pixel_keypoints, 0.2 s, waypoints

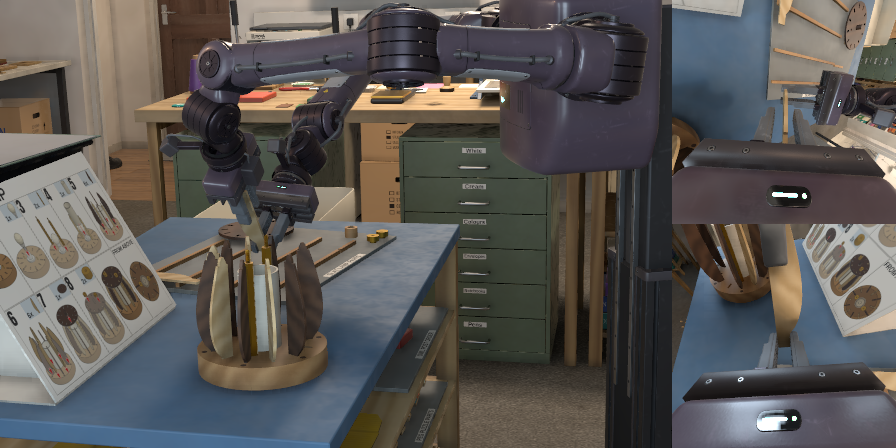R -119 35 1850, -30 77 -57, -94 -12 33, 17. L -140 -24 1772, 19 63 75, 29 -77 57, 26. Base. Camera 574, -4 -97 -24

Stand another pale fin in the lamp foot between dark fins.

R451449500433531501422529498 L392399500413468496409482504 B500500500
